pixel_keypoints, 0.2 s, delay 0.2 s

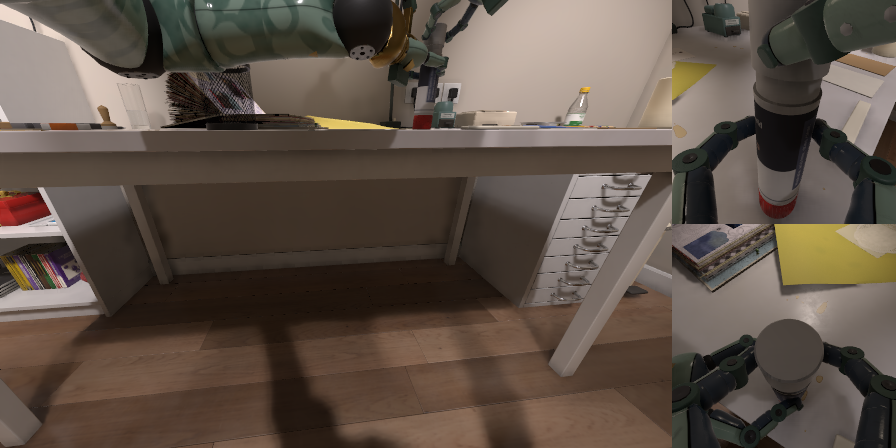R 150 -290 349, -50 25 83, 80 -25 55, 27, tips 0 -17 93, 0 21 94. L 151 -245 366, 71 -13 69, 70 28 -66, 26, tips 0 19 97, 0 -18 96. Head 39 23. Camera 753, 0 -92 -39

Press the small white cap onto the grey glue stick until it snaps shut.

R686106501588218508601226494t500499500i500501500 L550228500600273514581277487t500487496i500518494
